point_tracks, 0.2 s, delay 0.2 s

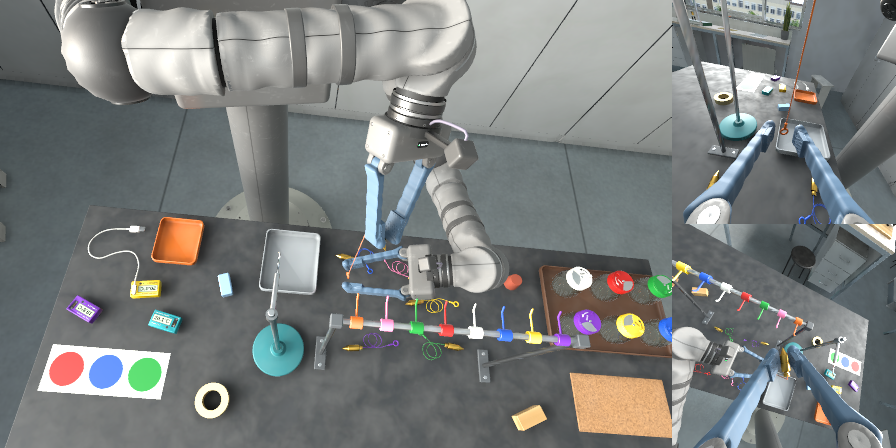R 66 13 577, -16 85 50, -81 18 -56, 12. L 29 104 838, -97 8 24, 2 -91 41, 29. Camera 949, 10 -41 -91
0: (403.9, 151.2, 0.517)
1: (391.6, 230.4, 0.586)
2: (374.1, 235.0, 0.568)
10: (410.1, 271.5, 0.809)
11: (349.7, 263.3, 0.848)
12: (349.5, 286.6, 0.828)

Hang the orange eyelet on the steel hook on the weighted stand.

0: (404.1, 150.9, 0.516)
1: (390.6, 230.5, 0.584)
2: (375.4, 234.4, 0.569)
10: (408.3, 256.7, 0.822)
11: (347.8, 263.3, 0.849)
12: (353.0, 284.2, 0.832)
